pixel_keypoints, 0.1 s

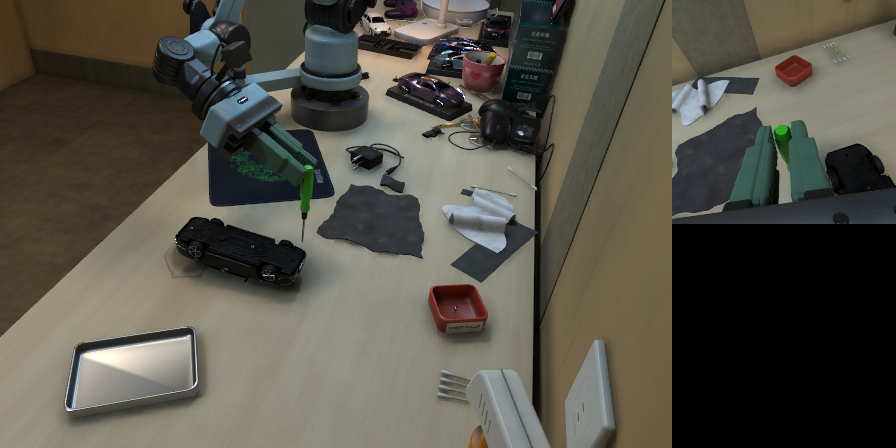R -46 -71 687, 77 64 -3, -46 52 -72, 15. Camera 484, 4 -80 -60

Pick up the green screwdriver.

R385347524465416508452431513
